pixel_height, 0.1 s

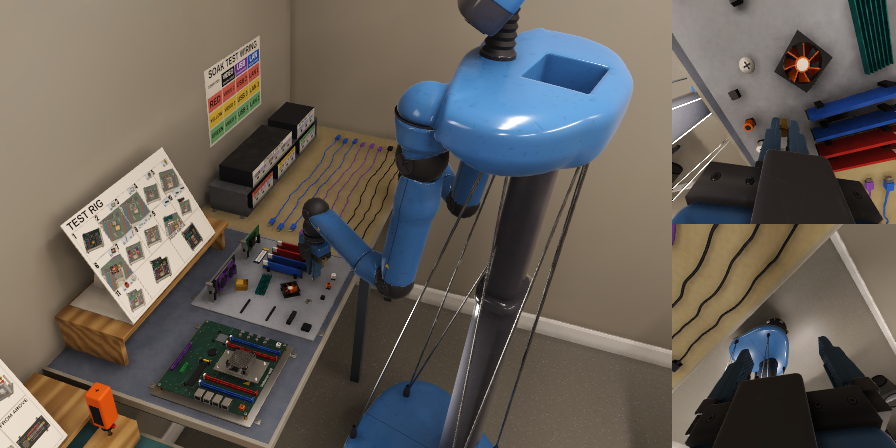R 324 1083 1772, 0 100 0, 77 0 64, 94. L -11 1139 1355, 0 100 0, -65 0 76, 13. Base. Camera 1178, 3 58 82, 100 -5 0

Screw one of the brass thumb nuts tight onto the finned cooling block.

R410187095 L310270058500485500487 B500500500
